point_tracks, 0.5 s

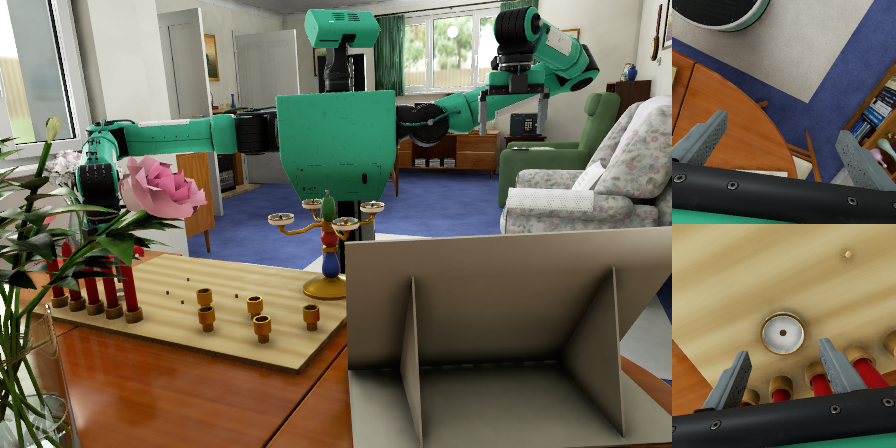R -497 109 1050, 4 97 26, 77 13 -62, 68. L 382 -206 1024, 4 96 26, 99 -2 -11, 110. Base. Camera 427, -5 -96 -26
0: (103.9, 220.0, 1.019)
1: (103.4, 268.1, 1.077)
2: (122.4, 276.0, 1.022)
10: (513.6, 70.4, 0.992)
11: (541.7, 127.0, 1.017)
12: (479.9, 129.3, 1.031)
base: (0.000, 0.000, 0.000)

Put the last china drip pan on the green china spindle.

0: (105.6, 232.3, 1.027)
1: (105.3, 279.5, 1.085)
2: (124.2, 287.8, 1.030)
10: (513.7, 70.4, 0.992)
11: (541.7, 127.1, 1.017)
12: (479.9, 129.3, 1.031)
